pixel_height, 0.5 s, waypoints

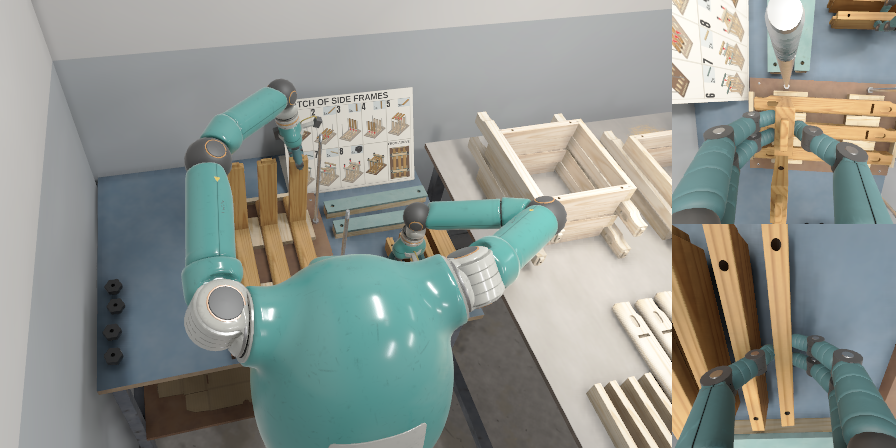R 274 1309 952, 0 100 1, -97 0 -26, 13, tips 0 -16 145, 12 14 146, -12 14 146. L -29 1078 1132, 18 98 8, 25 3 -97, 13, tips 0 16 144, 12 -14 146, -12 -14 146. Base. Camera 1360, 5 76 65, 100 -7 0

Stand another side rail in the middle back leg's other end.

R405259102499501501487t500522490i500483493m500483493 L297160282500500500507t500504500i500496500m500496500 B500500500
